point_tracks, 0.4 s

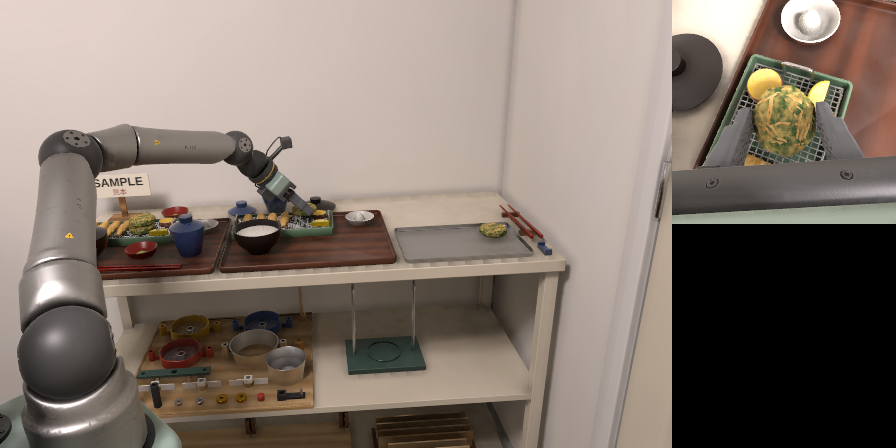R -82 -44 1330, 63 56 53, 43 32 -84, 54. Base. Camera 1333, -4 -93 -37
0: (267.3, 175.3, 1.266)
1: (296.0, 200.7, 1.361)
2: (307.6, 209.5, 1.299)
base: (0.000, 0.000, 0.000)

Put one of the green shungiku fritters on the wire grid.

0: (265.1, 185.3, 1.278)
1: (294.0, 209.9, 1.372)
2: (305.0, 219.0, 1.310)
